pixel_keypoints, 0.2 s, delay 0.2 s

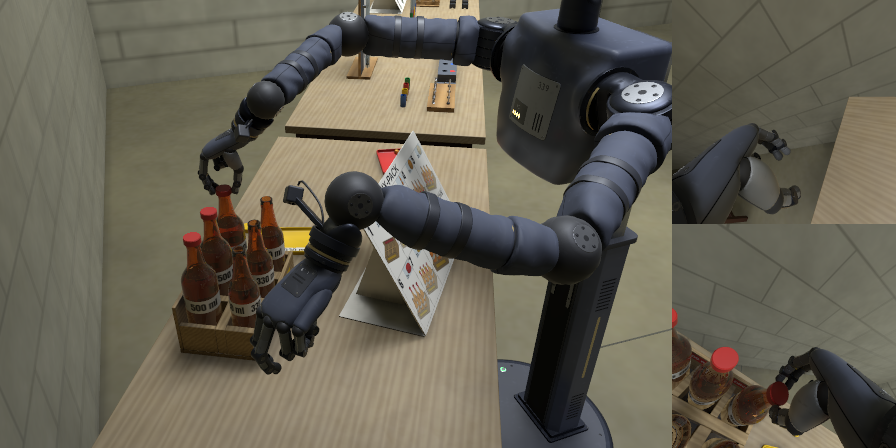R -238 -78 1319, 2 84 54, -98 -8 16, 30, tips 14 23 124, 25 69 126, 6 66 125, -10 43 56, -22 42 50. L -62 168 831, 2 84 54, 75 -37 55, 44, tips 15 -17 125, 24 -76 126, 7 -77 125, -10 -40 66, -21 -39 59. Base. Camera 903, -2 -84 -54

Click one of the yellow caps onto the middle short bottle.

R382339501412418500366417501t500473500i499527500m500530500r500497505l501498506 L447580500473668501433705499t500501500i500500500m500500500r500500499l500500500 B500500500
